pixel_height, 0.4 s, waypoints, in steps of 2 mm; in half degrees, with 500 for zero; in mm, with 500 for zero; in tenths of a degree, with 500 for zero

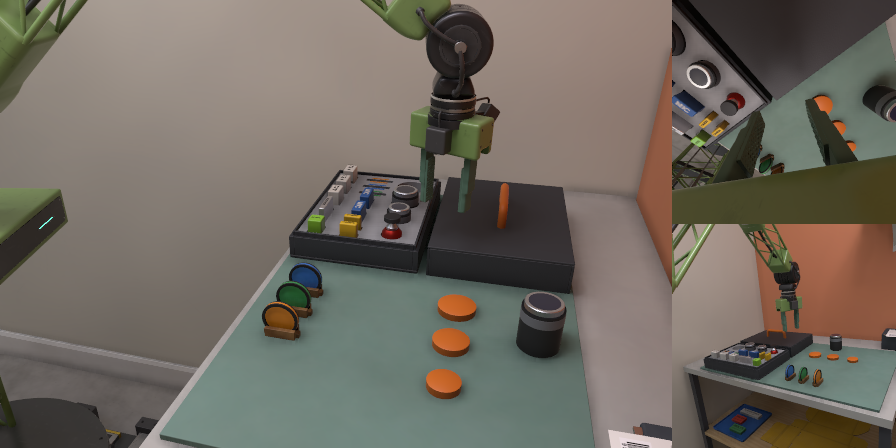R 163 372 827, 0 100 1, 78 1 -63, 54. Base. Camera 1332, 0 44 90, 100 1 0

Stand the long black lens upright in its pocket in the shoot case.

R488227479499521500511 B500500500
